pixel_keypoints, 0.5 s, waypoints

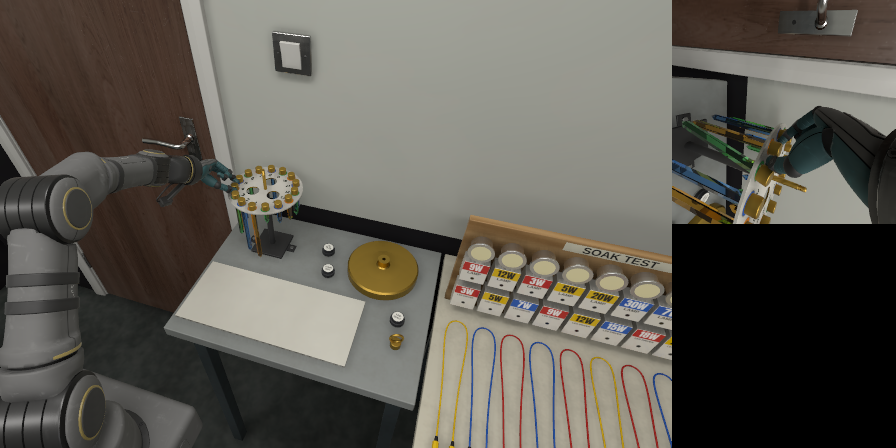R -248 -96 1015, 73 45 52, -5 -71 70, 10, tips 13 22 104, 13 56 106, 5 34 54. Base. Camera 847, 1 -72 -69

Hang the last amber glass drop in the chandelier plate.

R353392482397439480399424486t499495501i500500500 B500500500
